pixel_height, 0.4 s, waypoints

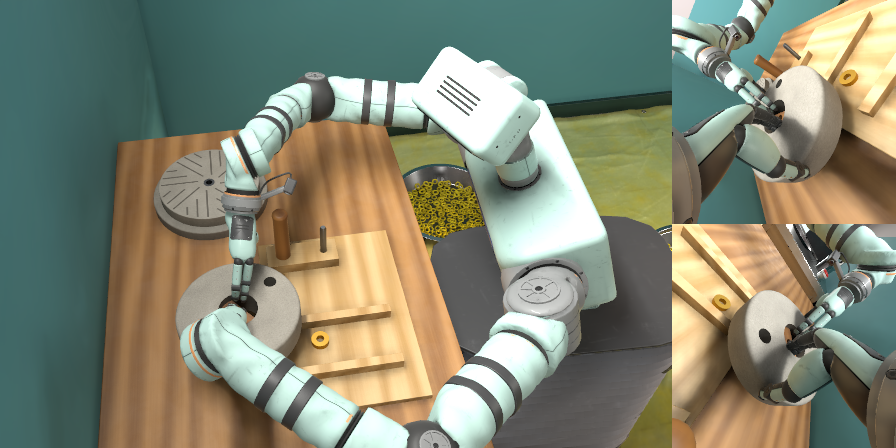R -154 912 714, -14 99 -4, 1 -4 -100, 63, tips 14 8 105, 17 84 106, 4 83 106. L -158 911 573, -15 99 4, -3 4 -100, 62, tips 14 -6 105, 17 -79 105, 4 -82 106. Base. Camera 1012, 0 74 67, 100 0 0

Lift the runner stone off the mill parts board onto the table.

R199273087497500503486t501530494i500477502m499482499 L185346088500499502485t501470495i500527498m499518499 B500500500
